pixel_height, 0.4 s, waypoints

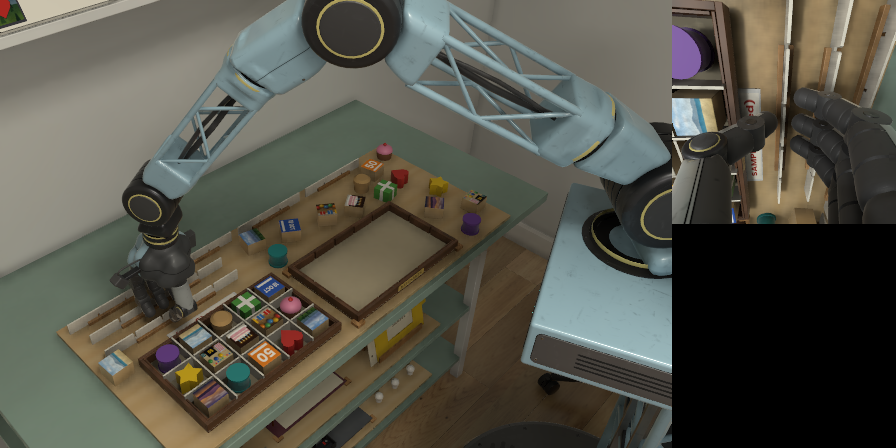R -292 940 911, -7 100 7, -71 -10 69, 15, tips 0 -19 175, 30 19 178, 0 19 178, -30 19 178. Base. Camera 987, 1 63 78, 100 -2 0

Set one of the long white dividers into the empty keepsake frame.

R169308039500500500492t500503499i500497500m500497500r500497500 B500500500
